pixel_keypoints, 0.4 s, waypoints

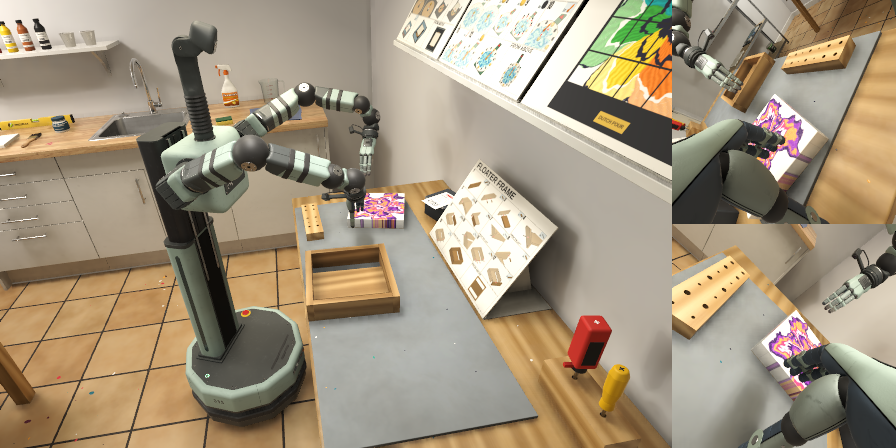R 58 -24 1351, 6 85 53, 12 -53 84, 81, tips 13 -11 103, 17 89 104, 3 89 106, -10 90 102. L 116 -224 1670, 6 85 52, 22 -52 83, 81, tips 13 11 103, 18 -87 105, 3 -90 105, -11 -90 102. Base. Camera 816, -7 -85 -53

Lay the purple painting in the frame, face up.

R515442504i500500500m500500500r500500500 L527376503t500499500i500498499m500500500r500500500 B500500500
